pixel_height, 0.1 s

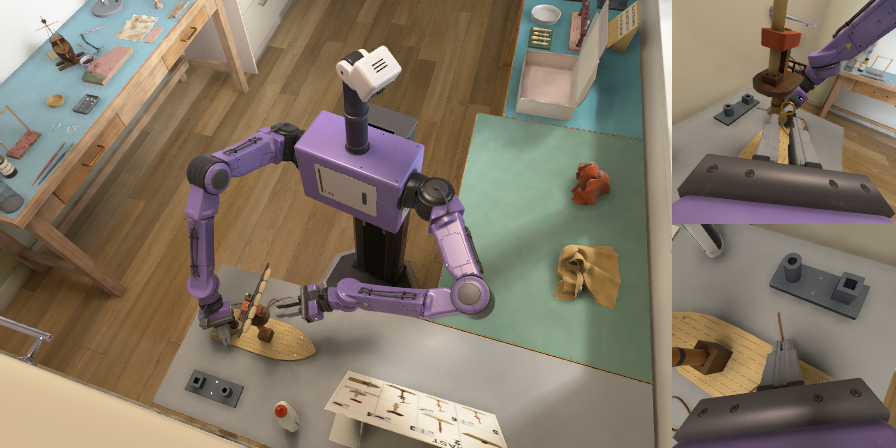R -438 1319 412, 17 82 -54, -96 1 -29, 2. L -246 1187 454, -96 26 -9, -9 0 100, 17. Base. Camera 1380, -6 85 53, 100 7 0

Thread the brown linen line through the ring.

R216332061500500500498 L280309193500500500500 B500500500
